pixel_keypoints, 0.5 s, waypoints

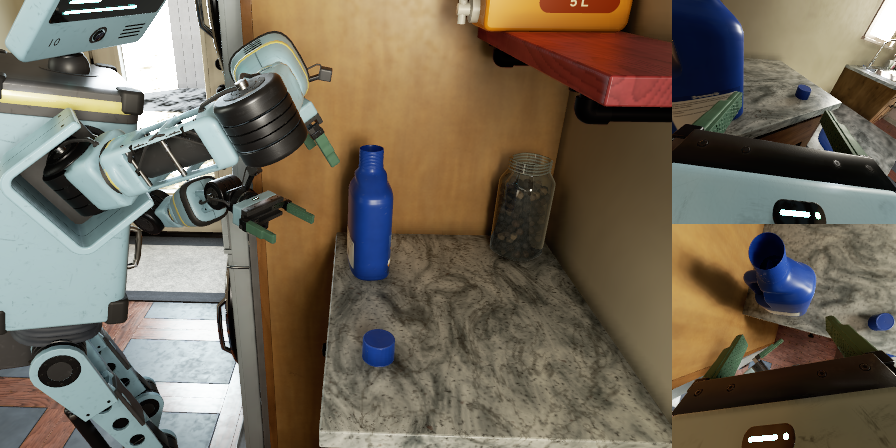R -31 -148 1060, 46 69 56, 42 40 -82, 110. L -97 7 1111, 78 39 -49, -62 34 -71, 110. Camera 618, 0 -90 -43

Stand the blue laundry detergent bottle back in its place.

R448317494467377493490403497 L415471500432518500474487500
